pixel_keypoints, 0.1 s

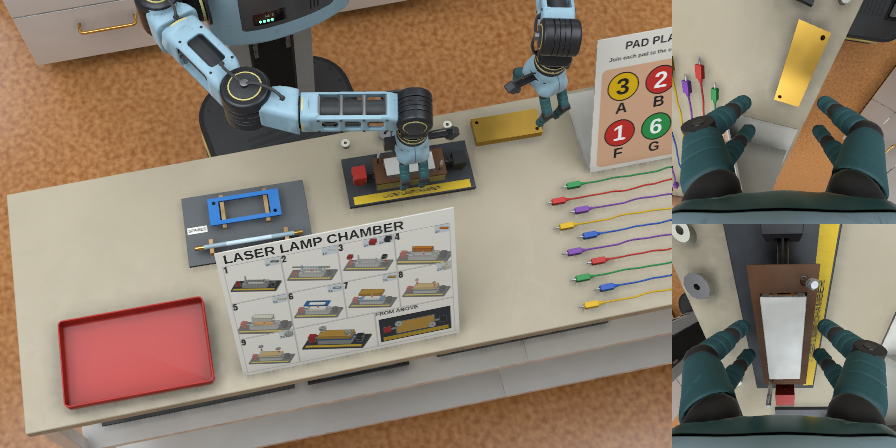R 146 -119 1970, 2 38 92, 16 91 -38, 70, tips 19 -43 131, 19 43 131, -19 43 131, -19 -43 131. L 394 -242 1926, 1 39 92, -47 -81 35, 68, tips 18 42 131, 19 -42 131, -19 -42 131, -19 42 131. Base. Camera 2625, -1 -39 -92

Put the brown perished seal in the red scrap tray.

R574369500568385499574435501t500510500i500490500m500490500r500510500 L710266500685287501711343499t500500500i500499500m500499500r500500500 B500500500
